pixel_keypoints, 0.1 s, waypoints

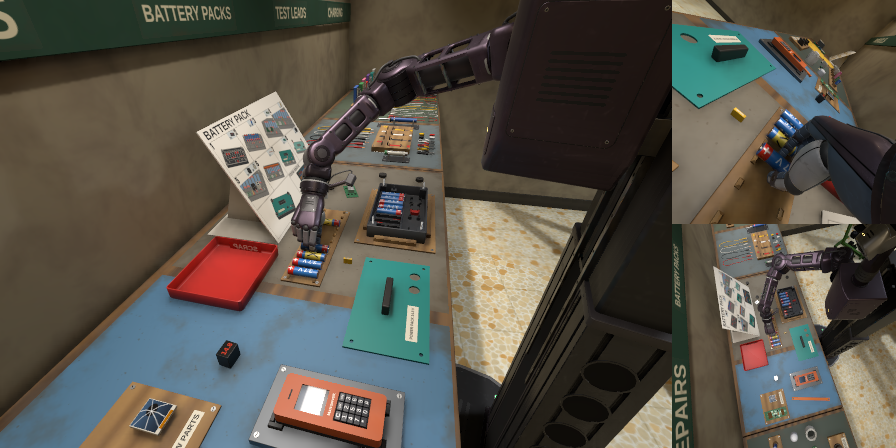R -48 49 747, 1 84 54, -24 53 -81, 11, tips 13 22 105, 13 56 105, 6 36 63, -8 34 55, -18 33 50. Base. Camera 1266, -1 -84 -54

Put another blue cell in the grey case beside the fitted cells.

R476463499480526496477535504t500499500i500500500m500500500r500500500l501499500 B500500500
